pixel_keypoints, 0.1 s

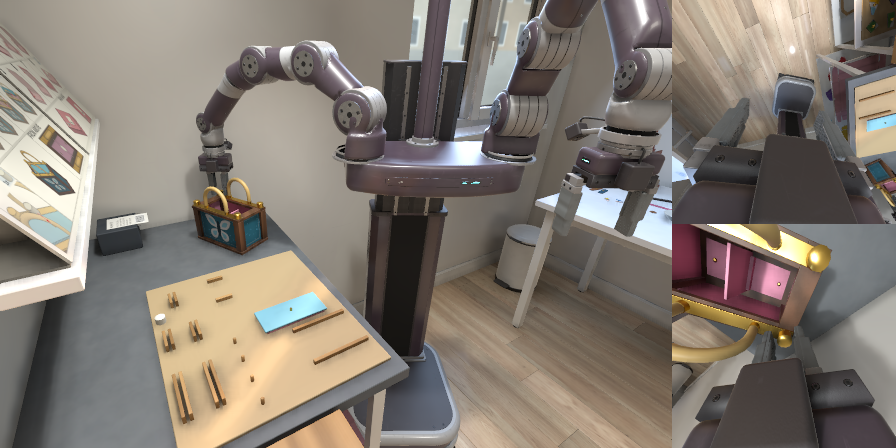R -388 -112 1177, -1 90 44, -100 -2 2, 29. L 413 3 565, -1 89 45, -100 -1 -2, 94. Base. Camera 578, 1 -89 -45

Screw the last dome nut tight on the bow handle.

R379396499391449500377449500 L782392500719501500789502500 B500500500
